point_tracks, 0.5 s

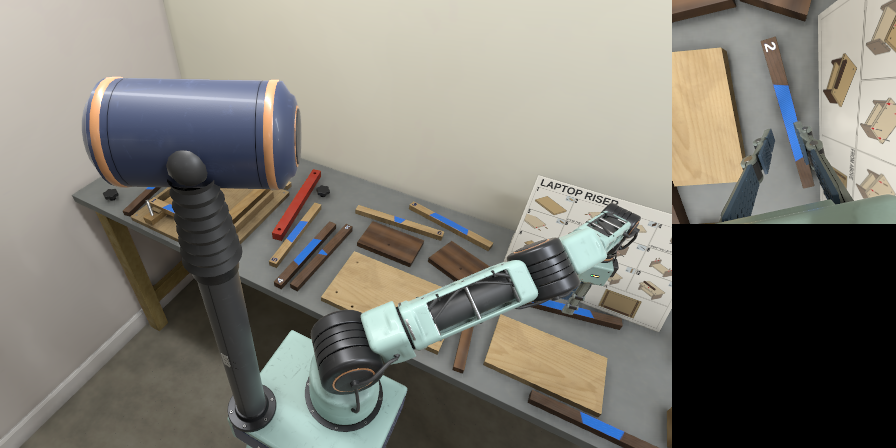R 614 201 1150, -1 73 68, 32 -64 70, 36. Base. Camera 991, 2 -73 -68
0: (586.7, 269.4, 1.068)
1: (568.9, 307.9, 1.130)
2: (567.8, 291.5, 1.169)
base: (0.000, 0.000, 0.000)

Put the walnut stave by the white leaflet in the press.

0: (581.4, 273.0, 1.099)
1: (564.3, 310.3, 1.161)
2: (563.2, 294.2, 1.200)
